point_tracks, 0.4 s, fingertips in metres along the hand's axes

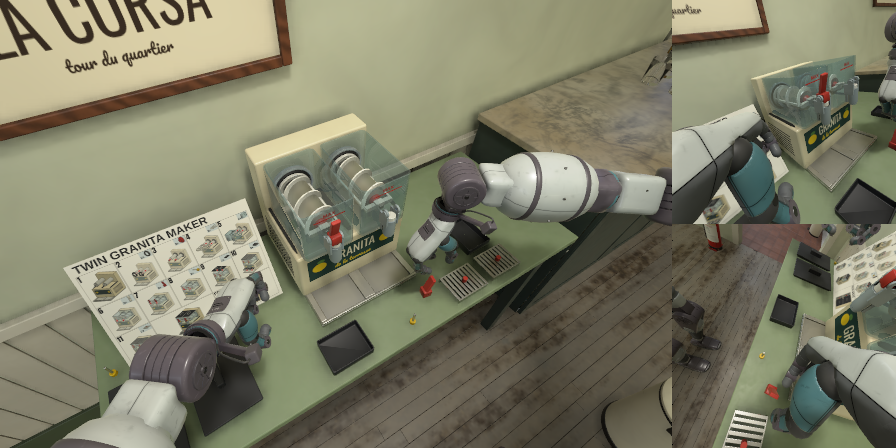R 259 102 852, 45 51 73, -86 47 19, 23, tips 22 28 153, 22 88 155, 9 54 93. L -144 187 694, 32 44 84, 15 85 -50, 28, tips 24 -24 133, 25 -92 135, 8 -54 92. Base. Camera 869, -2 -66 -75
0: (425.0, 240.5, 0.764)
1: (444.4, 259.0, 0.848)
2: (429.1, 266.6, 0.856)
3 thumb: (0.022, 0.028, 0.153)
4 index: (0.022, 0.088, 0.155)
5 middle: (0.009, 0.054, 0.093)
10: (232.2, 298.6, 0.593)
11: (266.4, 324.8, 0.681)
12: (265.3, 301.8, 0.706)
13 thumb: (0.024, -0.024, 0.133)
14 index: (0.025, -0.092, 0.135)
15 middle: (0.008, -0.054, 0.092)
base: (0.000, 0.000, 0.000)

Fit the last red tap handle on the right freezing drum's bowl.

0: (425.7, 240.7, 0.762)
1: (444.1, 258.0, 0.849)
2: (429.5, 266.7, 0.855)
4 index: (0.023, 0.089, 0.155)
5 middle: (0.009, 0.054, 0.092)
10: (232.2, 298.6, 0.593)
11: (266.4, 324.9, 0.681)
12: (265.4, 301.7, 0.706)
14 index: (0.025, -0.092, 0.134)
